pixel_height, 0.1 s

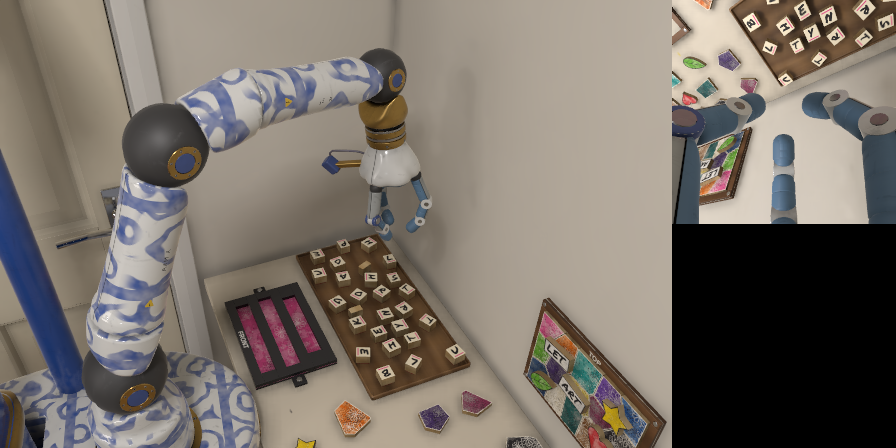R 89 637 810, 13 99 -9, 62 -1 79, 32, tips 0 -24 146, 21 12 147, -21 12 147. Camera 934, -1 62 79, 100 1 0

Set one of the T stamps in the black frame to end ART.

R398233259501510497501t500500500i501500500m499500500
